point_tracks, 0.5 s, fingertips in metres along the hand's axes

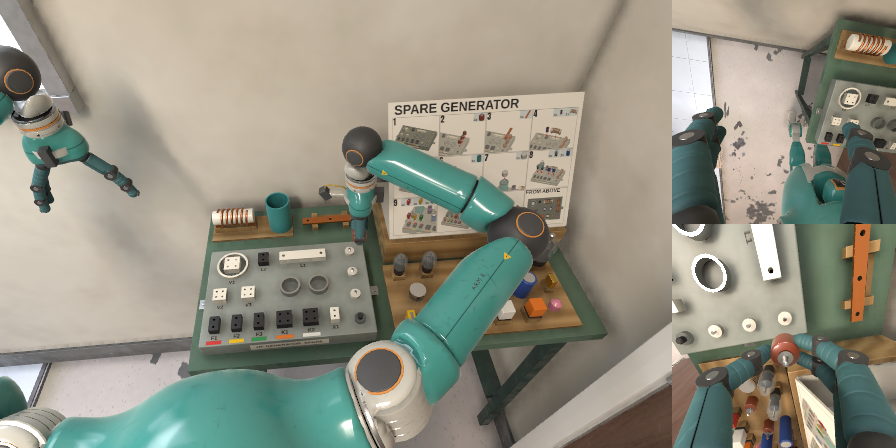R 52 18 892, 2 66 75, 4 -75 66, 23, tips 0 -21 145, 12 19 146, -12 20 146. L -447 -51 730, 1 66 75, 98 -14 11, 126, tips 0 75 145, 12 -74 147, -12 -74 147. Base. Camera 1621, -1 -66 -75
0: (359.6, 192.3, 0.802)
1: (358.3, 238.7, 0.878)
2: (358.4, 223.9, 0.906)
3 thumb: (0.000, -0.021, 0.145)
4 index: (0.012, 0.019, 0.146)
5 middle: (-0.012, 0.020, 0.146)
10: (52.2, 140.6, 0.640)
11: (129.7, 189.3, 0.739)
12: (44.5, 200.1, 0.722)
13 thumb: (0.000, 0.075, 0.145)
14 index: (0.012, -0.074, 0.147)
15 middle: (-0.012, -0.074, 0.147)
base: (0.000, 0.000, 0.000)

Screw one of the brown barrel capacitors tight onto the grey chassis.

0: (349.0, 201.3, 0.826)
1: (349.6, 243.0, 0.907)
2: (347.2, 233.8, 0.925)
3 thumb: (0.000, -0.008, 0.140)
4 index: (0.012, 0.009, 0.143)
5 middle: (-0.012, 0.009, 0.142)
10: (52.1, 140.7, 0.640)
11: (129.7, 189.3, 0.739)
12: (44.6, 200.1, 0.722)
